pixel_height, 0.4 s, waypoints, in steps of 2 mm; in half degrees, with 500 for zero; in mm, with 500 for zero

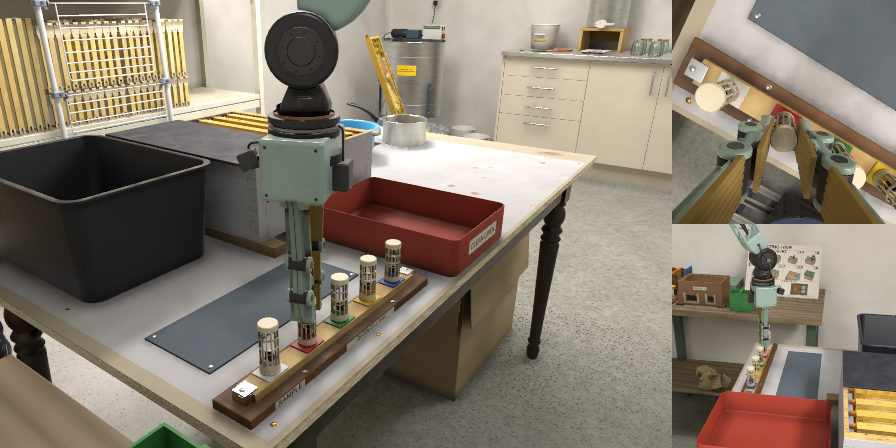R -42 388 679, -1 100 0, 23 0 97, 25. Camera 1250, 0 37 93, 100 0 0

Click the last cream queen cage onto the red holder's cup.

R305298431500500500512
